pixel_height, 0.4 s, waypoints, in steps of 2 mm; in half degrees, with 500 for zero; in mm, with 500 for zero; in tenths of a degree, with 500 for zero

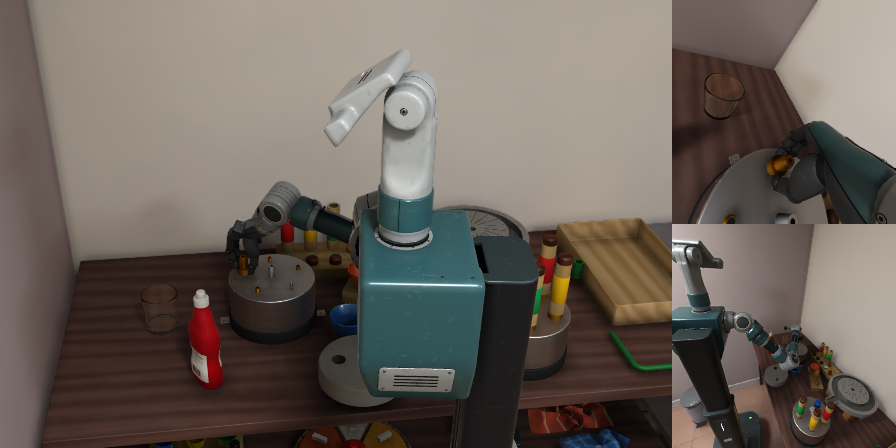R -195 1058 1599, -1 100 -1, -73 0 68, 22, tips 15 27 124, 24 66 125, 6 62 125, -10 43 56, -22 42 51. Base. Camera 2010, 0 51 86, 100 -1 0

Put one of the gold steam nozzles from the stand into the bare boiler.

R244265476500607499486t502516495i498490497m500493497r500499500l501500500 B500500500
